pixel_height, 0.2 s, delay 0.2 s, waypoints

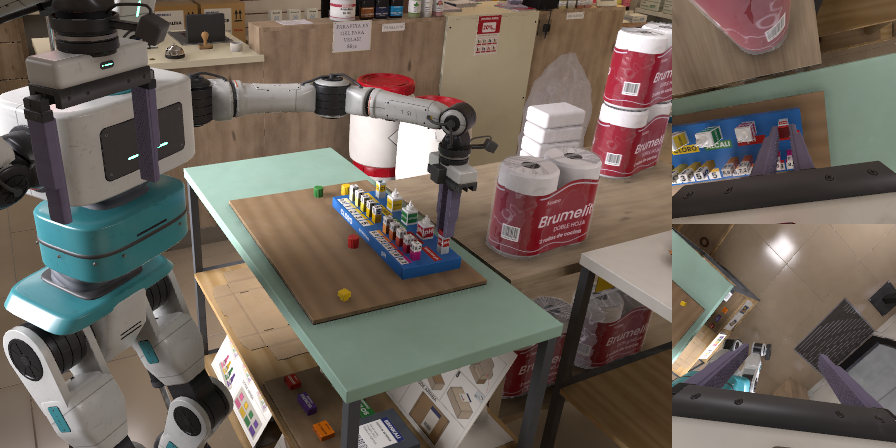R -259 331 720, 0 100 0, -49 0 -87, 128. L 270 689 1341, 0 100 0, 39 0 -92, 19. Base. Camera 788, 1 45 89, 100 -3 0

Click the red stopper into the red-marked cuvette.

R107189457 L444225105499501501493 B499500500
